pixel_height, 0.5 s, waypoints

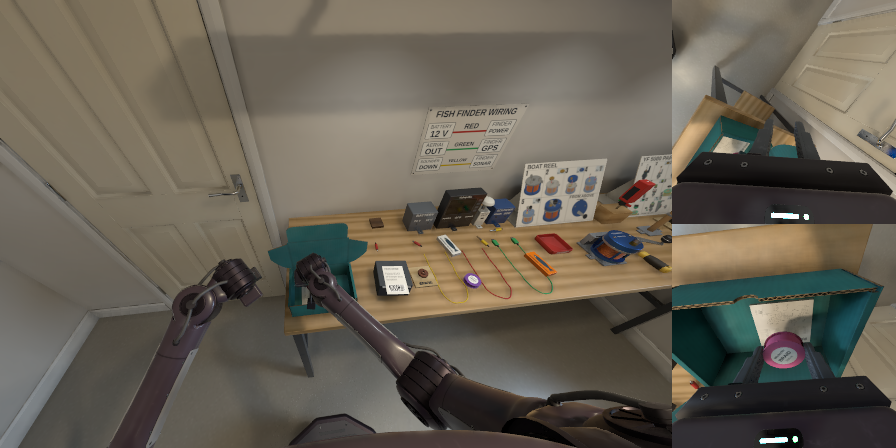R -76 709 421, -4 94 34, -99 0 -12, 56. L -257 584 340, -24 87 44, -60 -48 64, 30. Base. Camera 784, 0 70 71, 100 0 0

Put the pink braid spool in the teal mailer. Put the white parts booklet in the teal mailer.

R314289028501500500513 L246284200 B500500500
